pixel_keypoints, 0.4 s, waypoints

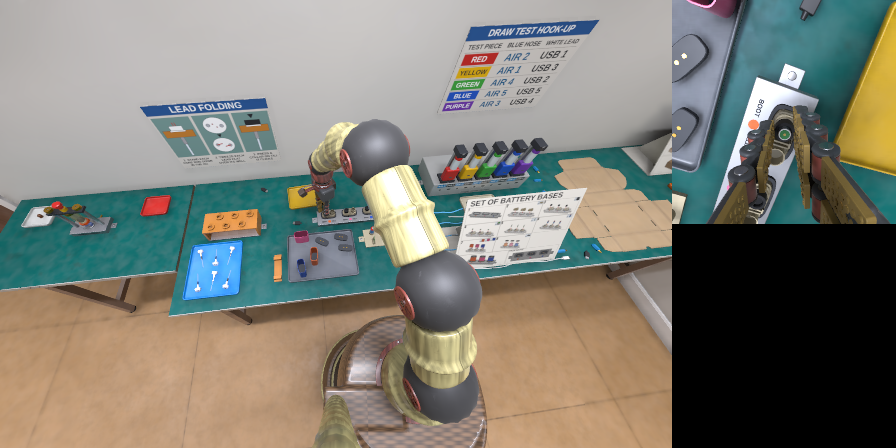R -48 -57 1041, 0 51 86, -49 -75 44, 18. Base. Camera 930, 0 -51 -86

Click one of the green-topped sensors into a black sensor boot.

R486449492490481492485471492 B500500500
